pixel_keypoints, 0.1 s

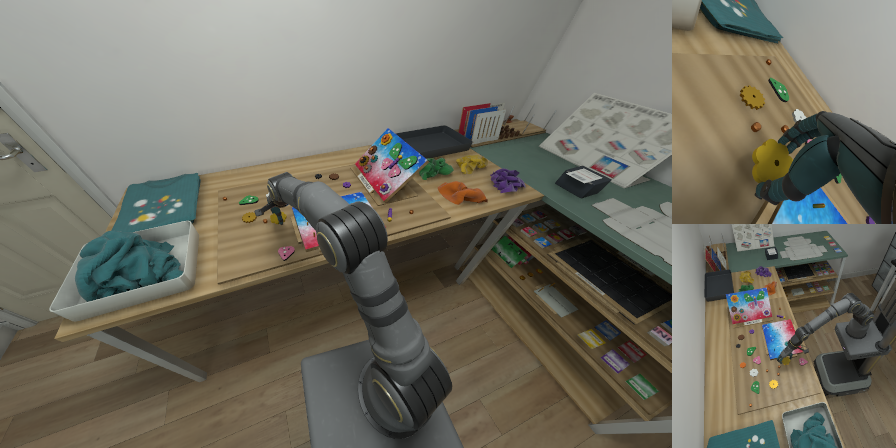R -202 -28 776, 0 69 72, -50 -63 60, 50, tips 12 6 105, 18 69 105, 3 68 105. Base. Camera 622, 0 -69 -72

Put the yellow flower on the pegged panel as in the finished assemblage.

R451434542460482545453469531t501522498i499487498m500494499
